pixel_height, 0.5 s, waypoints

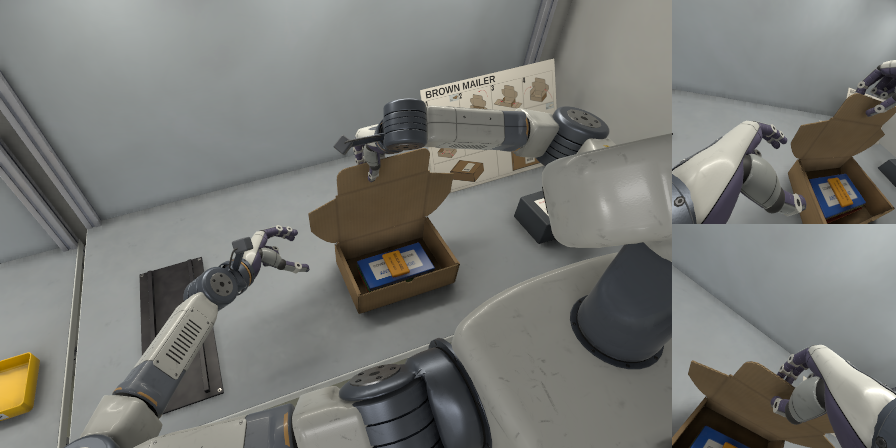R 38 589 693, -3 100 8, -32 -9 94, 20, tips 15 30 125, 24 65 125, 6 64 125, -10 41 66, -22 39 60. L -120 692 565, 80 53 30, 34 1 -94, 79, tips 15 0 124, 24 -93 126, 7 -94 125, -10 -40 66, -21 -39 60. Base. Camera 868, -4 74 68, 100 5 0

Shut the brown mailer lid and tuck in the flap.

R368169280499500500484t500509500i500493500m500491500r500500500l500500500 L286215177504506478499t500500500i500500500m500500500r500500499l500500500 B500500500
